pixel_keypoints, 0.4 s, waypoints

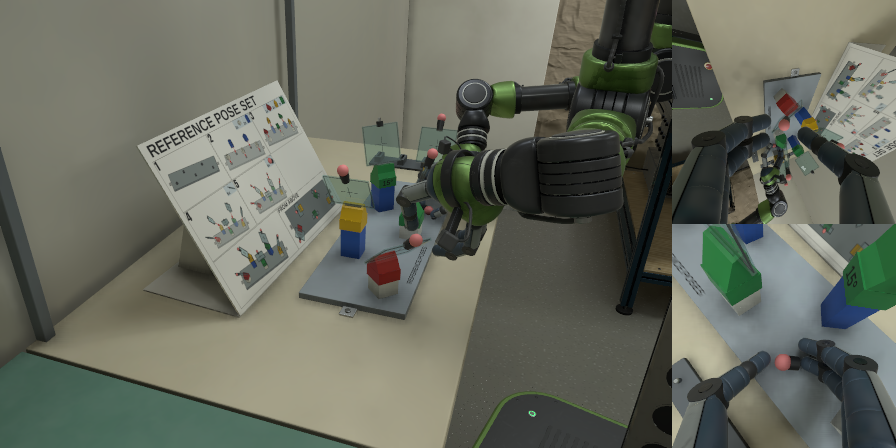R 192 -37 1175, -59 79 19, -53 -55 64, 31, tips 0 -23 144, 12 24 147, -12 26 146. L 121 11 741, -23 43 87, -85 -53 4, 29, tips 0 24 145, 12 -22 147, -12 -23 147. Base. Camera 550, 0 -88 -47

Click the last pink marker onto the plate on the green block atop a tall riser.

R635389492608472490588447497t500487503i500500499m500500500 L628422524571467522601506520t500500500i500500500m500500500 B500500500
